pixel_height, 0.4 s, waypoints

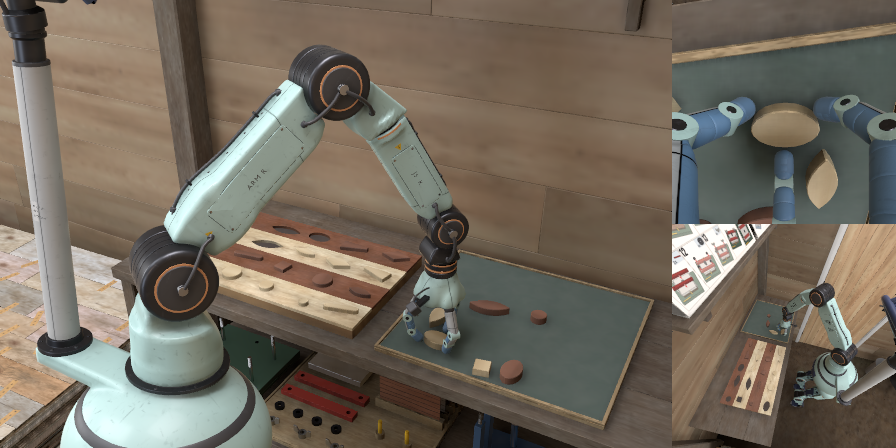R 171 873 1146, 0 100 0, -36 0 93, 54, tips 0 -35 147, 30 18 146, -30 17 146. Base. Camera 904, -1 48 88, 100 3 0

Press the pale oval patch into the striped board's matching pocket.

R437336029500500500488t500506499i493496500m507496500
